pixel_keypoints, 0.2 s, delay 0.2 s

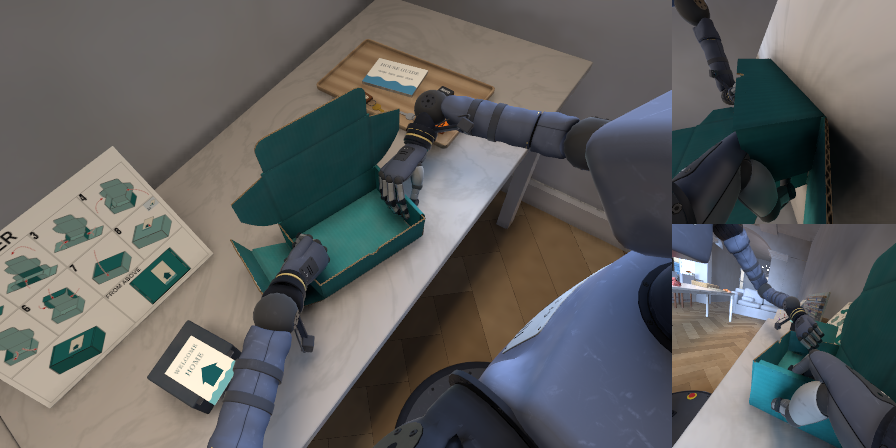R 151 -28 910, 12 92 38, -79 32 -52, 4, tips 16 35 125, 22 55 126, 6 52 125, -12 50 120, -28 50 108. L -77 55 896, -37 -27 89, -83 52 -20, 0, tips 19 -36 108, 20 -49 107, 6 -46 62, -10 -43 56, -22 -42 51. Base. Camera 811, -13 -53 -84

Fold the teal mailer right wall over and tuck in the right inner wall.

R569408526574486519570489523t505543476i497475488m499490494r500498499l500500500 L483574510459545508467537508t503476483i504517485m500500501r500500500l501500500 B500500500
